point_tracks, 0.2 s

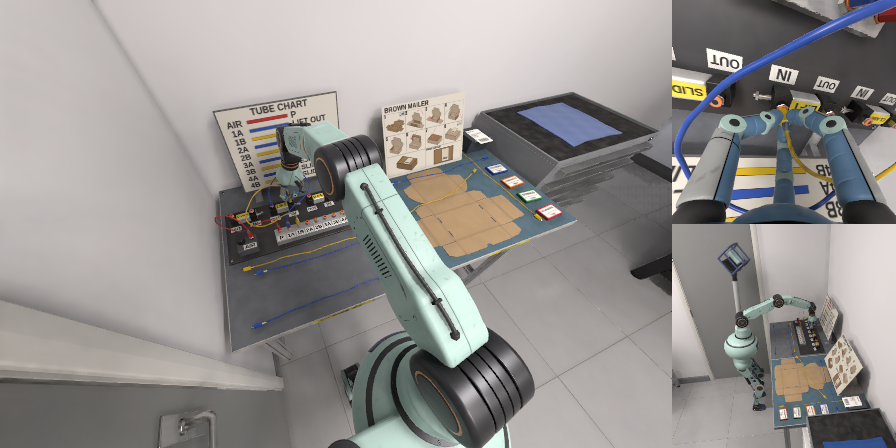R -182 -108 875, -18 60 78, -98 -3 -20, 5, tips 0 -10 145, 9 6 145, -9 6 145. Base. Head -20 53. Camera 709, 0 -60 -80
0: (288.9, 171.2, 0.781)
1: (291.6, 195.5, 0.877)
2: (285.2, 195.1, 0.872)
3: (0.000, -0.010, 0.145)
4: (0.009, 0.006, 0.145)
5: (-0.009, 0.006, 0.145)
base: (0.000, 0.000, 0.000)
head: (-0.350, 0.926)

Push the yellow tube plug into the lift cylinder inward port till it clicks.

0: (289.4, 174.1, 0.792)
1: (296.1, 198.0, 0.891)
2: (281.7, 197.2, 0.880)
3: (0.000, 0.018, 0.125)
4: (-0.026, -0.015, 0.111)
5: (0.026, -0.015, 0.110)
